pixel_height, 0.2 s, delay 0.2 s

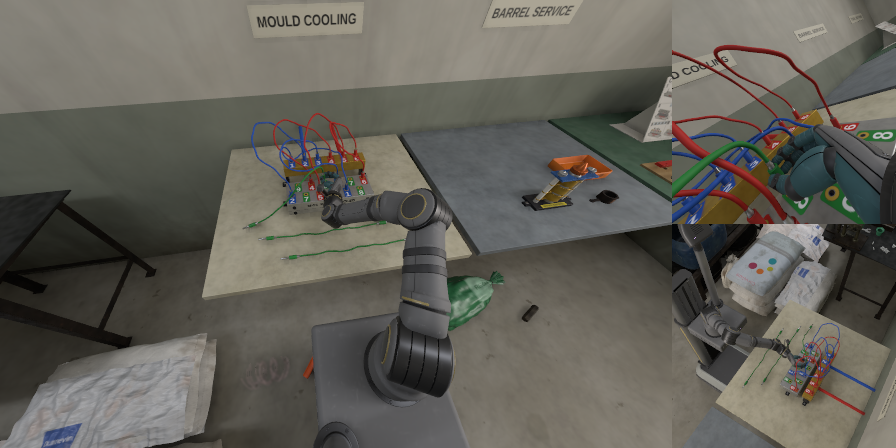R -45 560 678, -63 16 76, 77 -3 64, 8, tips 12 29 104, 20 50 105, 5 50 104. Base. Head -9 52. Camera 675, 0 78 62, 100 0 0

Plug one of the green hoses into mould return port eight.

R324173116498500500492t503515495i498492497m500493497 B500500500
